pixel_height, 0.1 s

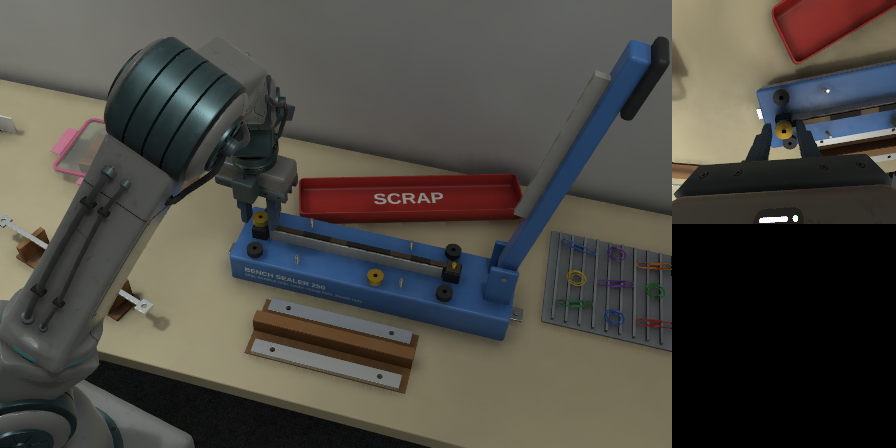R -99 854 769, 1 100 0, 93 -1 -36, 34. Base. Camera 951, 1 75 66, 100 -2 0

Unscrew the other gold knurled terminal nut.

R259216097500504500500 B500500500
